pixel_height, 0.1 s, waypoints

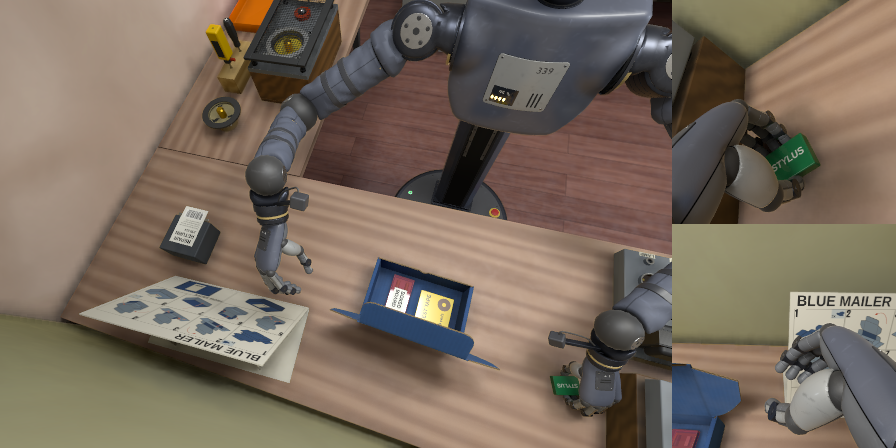R -147 667 167, 44 85 -30, -57 0 -82, 30, tips 15 24 124, 21 69 125, 4 70 125, -12 70 122, -28 72 109. L 436 913 -39, 0 100 0, 4 0 100, 36, tips 16 -23 124, 21 -73 125, 4 -74 125, -13 -73 122, -28 -71 109. Base. Camera 929, -10 91 39, 99 11 0

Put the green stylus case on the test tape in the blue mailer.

R300277262500499500501t500501500i500500500m500500500r500500500l501500500 L570384029500500500486t500487497i500508498m500502499r500503499l500500500 B500500500
